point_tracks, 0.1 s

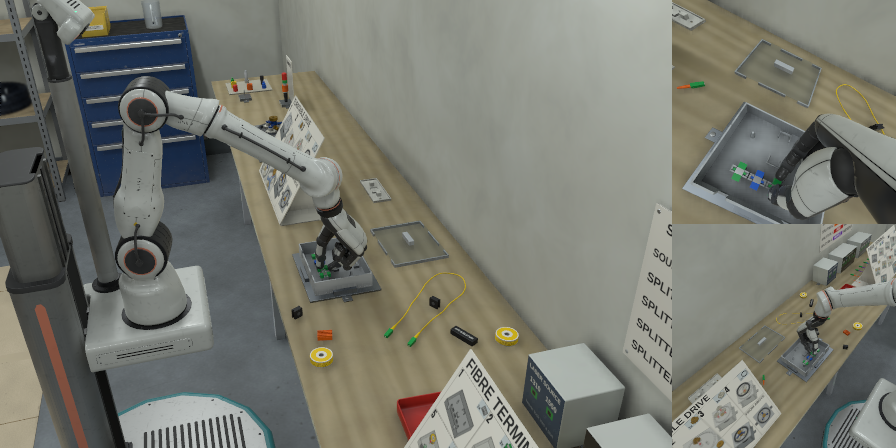R -20 106 1696, -40 76 52, 91 24 35, 1, tips 23 48 178, 23 77 177, 9 63 94, -14 59 84, -30 58 76. Base. Camera 952, -4 -87 -48
0: (346.2, 229.0, 1.633)
1: (323.6, 262.7, 1.692)
2: (331.0, 264.5, 1.699)
3: (0.023, 0.048, 0.178)
4: (0.023, 0.077, 0.177)
5: (0.009, 0.063, 0.094)
6: (-0.014, 0.059, 0.084)
7: (-0.030, 0.058, 0.076)
base: (0.000, 0.000, 0.000)

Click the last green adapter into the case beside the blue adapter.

0: (344.8, 227.5, 1.633)
1: (322.7, 261.5, 1.691)
2: (329.9, 263.2, 1.698)
3: (0.022, 0.049, 0.177)
4: (0.022, 0.084, 0.178)
5: (0.009, 0.060, 0.101)
6: (-0.014, 0.055, 0.089)
7: (-0.030, 0.058, 0.081)
